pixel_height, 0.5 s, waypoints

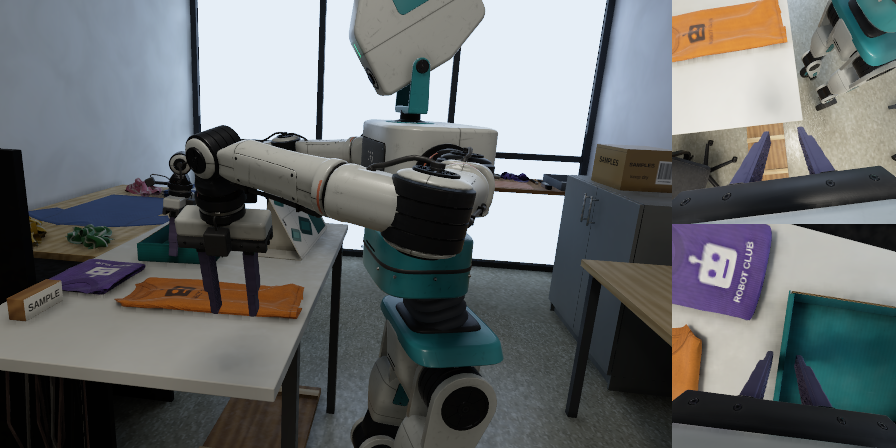R -455 440 1376, -9 100 0, 4 0 100, 40. L -148 318 717, 3 96 28, 99 -1 -10, 50. Base. Camera 480, 1 24 97, 100 -4 0

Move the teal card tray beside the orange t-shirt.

R175249037500500500496 L233305163500503501500 B500500500
